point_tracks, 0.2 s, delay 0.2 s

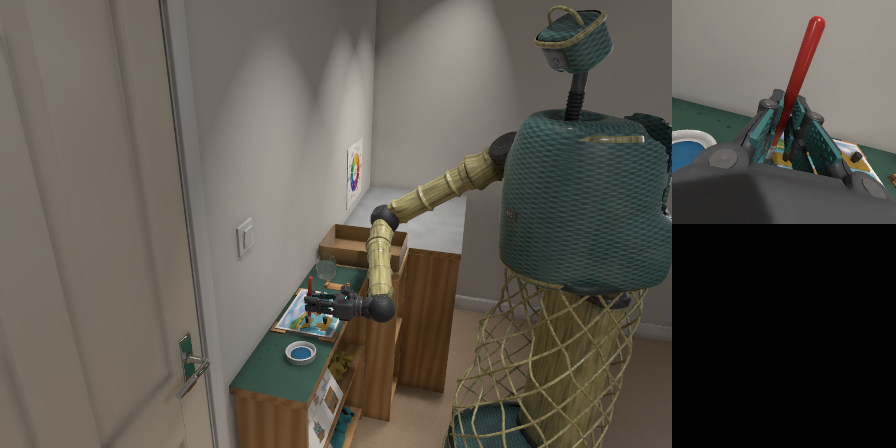R -80 252 1537, -96 -4 28, 27 -37 89, 12. Camera 944, 1 -92 -38
0: (346.2, 304.5, 1.503)
1: (308.6, 303.9, 1.522)
2: (311.8, 298.7, 1.551)

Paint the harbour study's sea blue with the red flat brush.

0: (353.7, 303.1, 1.499)
1: (316.6, 301.9, 1.524)
2: (318.5, 298.8, 1.542)
